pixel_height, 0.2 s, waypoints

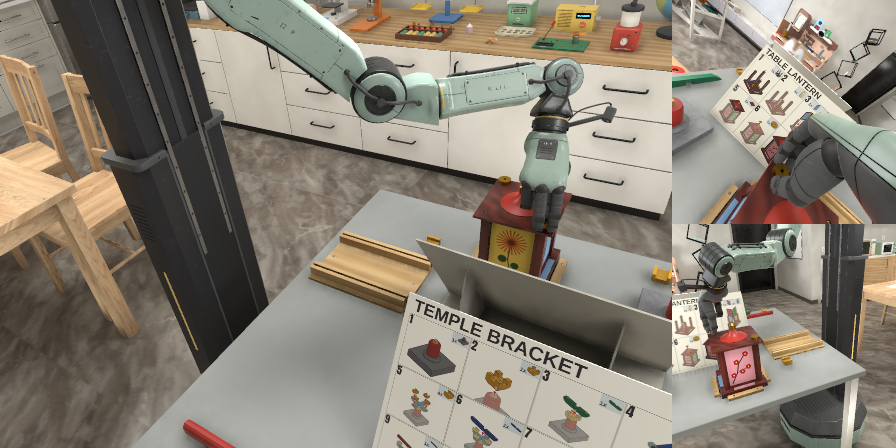R 346 626 798, 1 100 -1, -42 0 -91, 17, tips 20 38 148, 31 74 150, 8 74 150, -14 51 68. Base. Camera 824, -7 60 80, 99 11 0

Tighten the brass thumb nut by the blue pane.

R545216200501523501485t501512496i498492497m500492497r500500500 B500500500
